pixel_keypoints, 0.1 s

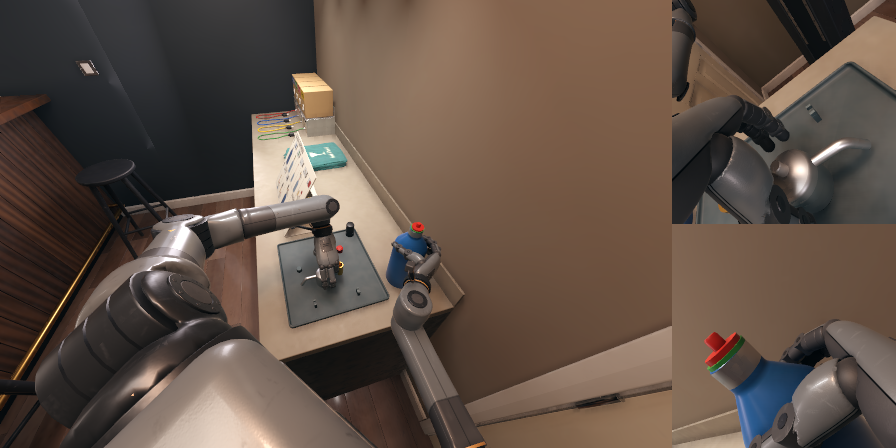R 234 60 676, -21 -52 83, 98 -16 15, 83, tips 23 -10 123, 27 84 125, 6 93 124, -17 92 121. L -39 162 745, 0 72 69, -31 -66 69, 76, tips 17 -3 123, 28 -95 125, 6 -95 125, -13 -40 67. Base. Head 36 44. Camera 691, 0 -72 -70

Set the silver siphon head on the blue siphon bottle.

R599573519563536519589530516t495544502i498474496m500486499r501493500 L487540519485560510491589525t500494500i499511500m500511500r500500500 B500500500 E500500
